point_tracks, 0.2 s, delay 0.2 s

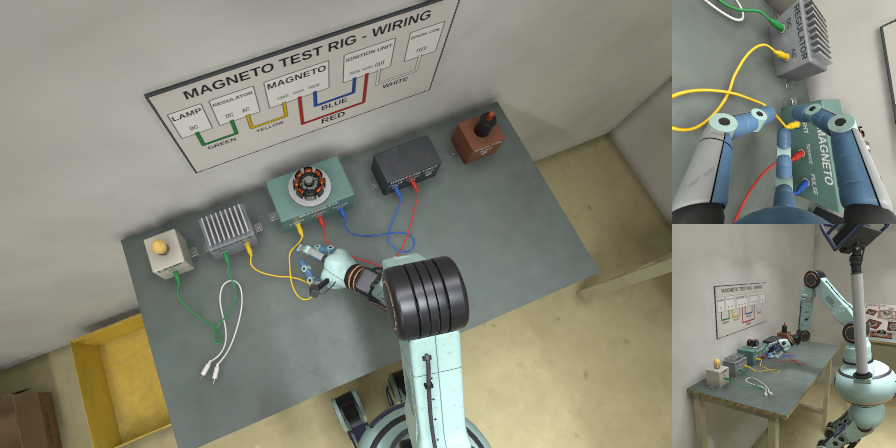R -75 75 1129, -75 -28 60, 25 -96 -14, 23, tips 0 -20 146, 17 9 147, -17 10 147. Base. Camera 2003, 1 -32 -95
0: (341.4, 270.4, 1.057)
1: (302.1, 262.1, 1.132)
2: (306.3, 245.3, 1.126)
3: (0.000, -0.020, 0.146)
4: (0.017, 0.009, 0.147)
5: (-0.017, 0.010, 0.147)
base: (0.000, 0.000, 0.000)

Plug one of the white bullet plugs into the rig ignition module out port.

0: (336.0, 265.6, 1.053)
1: (295.5, 270.7, 1.122)
2: (294.5, 253.2, 1.118)
3: (0.000, -0.019, 0.147)
4: (0.017, 0.009, 0.146)
5: (-0.017, 0.010, 0.146)
